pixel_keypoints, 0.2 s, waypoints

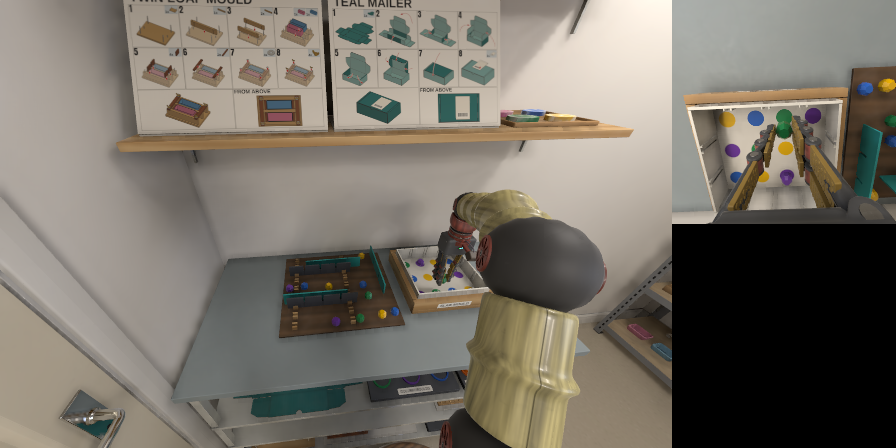R 371 182 803, -1 83 56, -99 5 -10, 26. Base. Camera 707, 0 -83 -56

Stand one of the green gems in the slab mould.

R613549524608587522598588523 B500500500
